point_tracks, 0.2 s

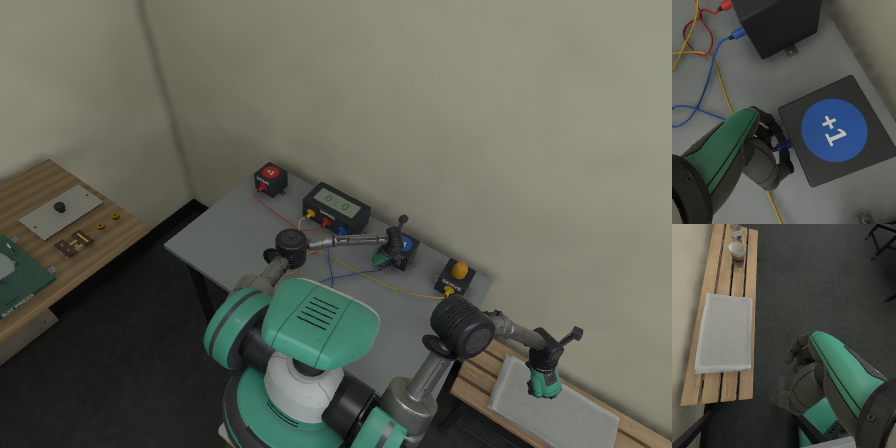R 558 432 1140, -3 29 96, 43 87 -25, 12, tips 17 28 106, 17 66 108, 7 44 74, -10 40 66, -21 39 60. L 206 150 1480, 48 61 63, 77 4 -63, 2, tips 17 -35 105, 19 -58 108, 6 -45 62, -10 -43 55, -22 -42 50. Base. Camera 1230, 7 -65 -75
0: (557.0, 379.7, 1.026)
1: (530.3, 371.0, 1.144)
2: (536.6, 382.0, 1.136)
3: (0.017, 0.028, 0.106)
4: (0.017, 0.066, 0.108)
5: (0.007, 0.044, 0.074)
6: (-0.010, 0.040, 0.066)
7: (-0.021, 0.039, 0.060)
10: (377.7, 245.2, 1.404)
11: (394.0, 264.3, 1.473)
12: (388.8, 263.7, 1.487)
13: (0.017, -0.035, 0.105)
14: (0.019, -0.058, 0.108)
15: (0.006, -0.045, 0.062)
16: (-0.010, -0.043, 0.055)
17: (-0.022, -0.042, 0.050)
base: (0.000, 0.000, 0.000)

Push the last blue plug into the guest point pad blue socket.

0: (556.9, 379.7, 1.025)
1: (530.3, 371.1, 1.144)
2: (536.5, 381.9, 1.136)
4: (0.017, 0.066, 0.107)
10: (377.3, 245.3, 1.403)
11: (393.8, 264.5, 1.471)
12: (388.3, 263.8, 1.486)
13: (0.017, -0.033, 0.105)
14: (0.018, -0.058, 0.107)
16: (-0.010, -0.045, 0.055)
17: (-0.021, -0.042, 0.050)
